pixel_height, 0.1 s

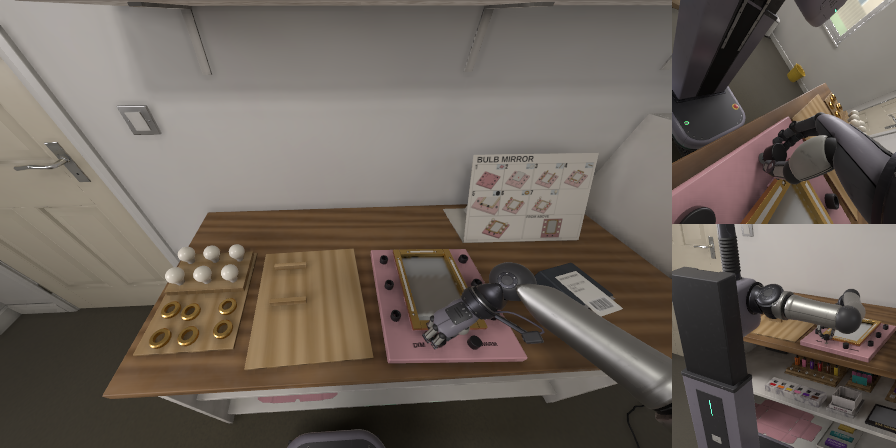R 235 538 193, -1 100 0, -96 -1 -27, 22, tips 13 21 105, 20 55 106, 5 56 105, -8 34 53. Base. Head -3 43. Camera 600, 0 68 73, 100 0 0

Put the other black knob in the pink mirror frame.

R438338060501501500497t500502500i500499500m500500500r500500500 B500500500
